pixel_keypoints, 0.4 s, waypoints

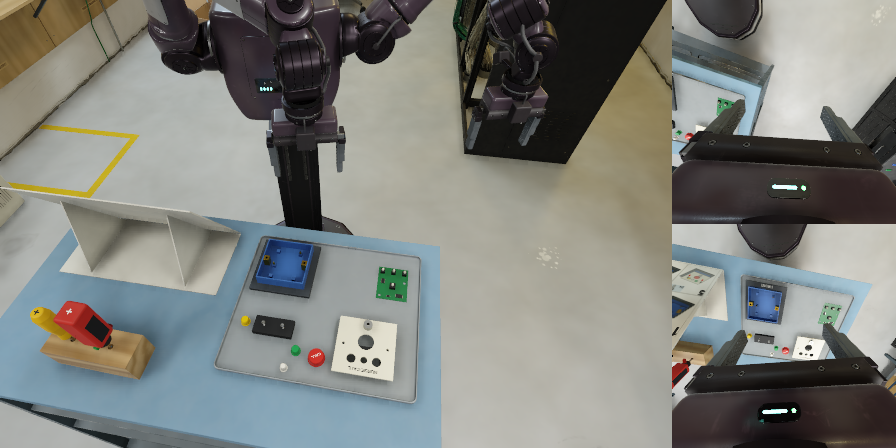R -54 -111 736, 1 63 78, 100 -8 5, 110. L 353 -183 827, 1 63 78, 100 -8 5, 110. Base. Camera 822, -1 -63 -78

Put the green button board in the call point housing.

R471335500442417500508410501 L681302502689372502632378502 B516537620
